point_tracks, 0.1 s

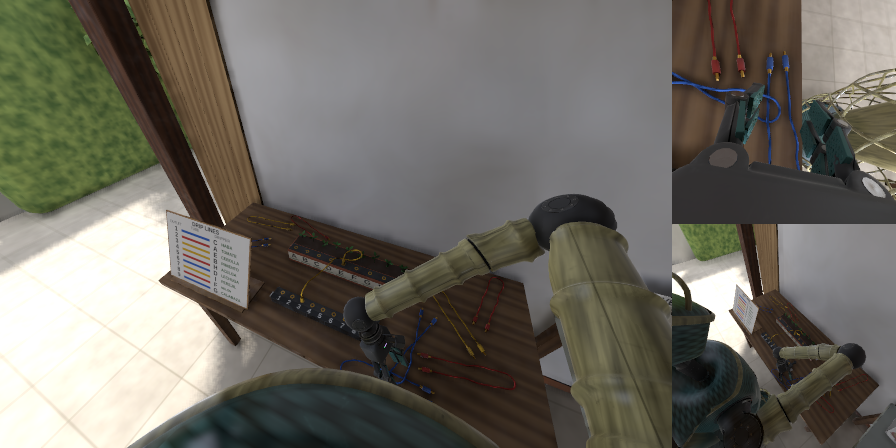R 172 435 668, 47 84 28, -60 53 -60, 60. Base. Head 23 42. Camera 858, 0 -75 -66
0: (375.8, 341.0, 0.635)
1: (398.5, 356.8, 0.692)
2: (386.7, 381.6, 0.644)
base: (0.000, 0.000, 0.000)
head: (0.399, 0.727)

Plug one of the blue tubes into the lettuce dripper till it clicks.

0: (377.9, 352.3, 0.639)
1: (406.9, 364.1, 0.687)
2: (399.6, 392.5, 0.634)
